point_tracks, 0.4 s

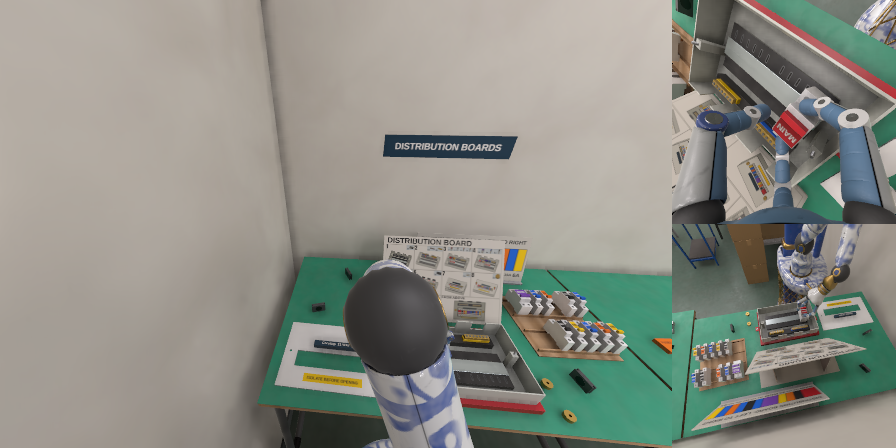R 275 350 630, 54 73 41, -84 43 34, 43, tips 0 -26 144, 28 12 146, -29 14 146. Base. Camera 720, 0 -86 -51
0: (416.4, 324.7, 0.581)
1: (444.5, 345.3, 0.620)
2: (422.5, 350.7, 0.641)
3: (0.000, -0.026, 0.144)
4: (0.028, 0.012, 0.146)
5: (-0.029, 0.014, 0.146)
base: (0.000, 0.000, 0.000)

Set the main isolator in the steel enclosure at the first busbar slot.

0: (416.6, 324.0, 0.579)
1: (448.1, 343.8, 0.615)
2: (419.5, 351.0, 0.643)
3: (0.000, -0.039, 0.146)
4: (0.034, 0.020, 0.146)
5: (-0.034, 0.020, 0.146)
